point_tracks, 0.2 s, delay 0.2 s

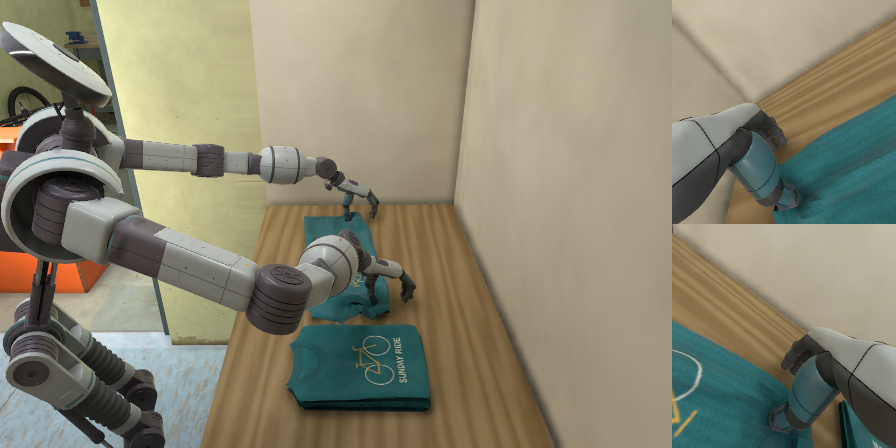R 167 225 1588, 15 86 49, 98 -19 2, 73, tips 21 9 153, 30 102 155, 6 102 154. L 103 -36 2067, 14 86 49, -98 18 -2, 74, tips 22 -8 153, 30 -102 155, 5 -102 155. Base. Camera 994, -1 -88 -48
0: (384.9, 264.1, 1.528)
1: (374.2, 298.6, 1.587)
2: (403.5, 293.0, 1.589)
3: (0.021, 0.009, 0.153)
4: (0.030, 0.102, 0.155)
5: (0.006, 0.102, 0.154)
10: (356.8, 187.4, 2.009)
11: (349.0, 216.1, 2.066)
12: (371.9, 212.0, 2.068)
13: (0.022, -0.008, 0.153)
14: (0.030, -0.102, 0.155)
15: (0.005, -0.102, 0.155)
base: (0.000, 0.000, 0.000)

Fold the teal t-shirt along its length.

0: (385.0, 264.6, 1.529)
1: (375.4, 299.0, 1.588)
2: (403.0, 293.5, 1.589)
3: (0.021, 0.015, 0.154)
10: (356.8, 188.0, 2.011)
11: (350.1, 216.5, 2.068)
12: (371.0, 212.6, 2.070)
13: (0.021, -0.016, 0.153)
